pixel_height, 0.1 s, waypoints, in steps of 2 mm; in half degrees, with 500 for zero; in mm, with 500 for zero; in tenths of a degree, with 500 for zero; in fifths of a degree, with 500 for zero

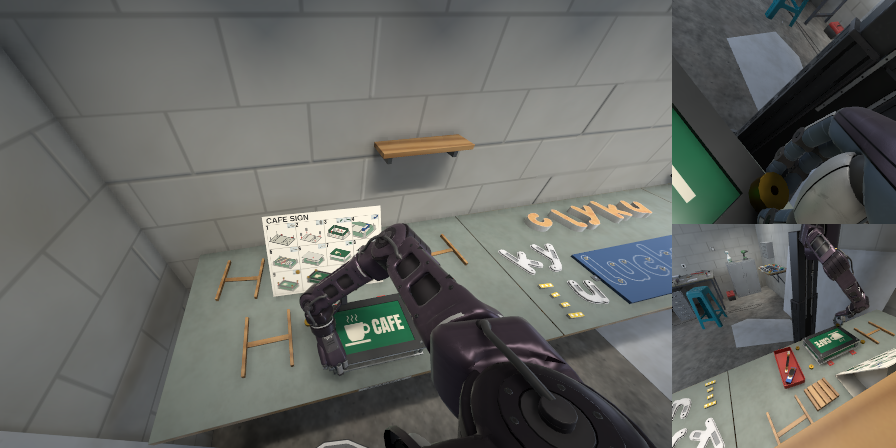R 2 710 228, 0 100 0, 44 0 -90, 18, tips 10 24 104, 20 56 105, 5 52 104, -8 34 53, -17 33 48. Base. Head -28 42. Camera 1605, 0 67 74, 100 0 0

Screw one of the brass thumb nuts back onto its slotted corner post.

R336359448500535500485t504512497i499494499m500497498r500500499l500500499 B500500500 E503501
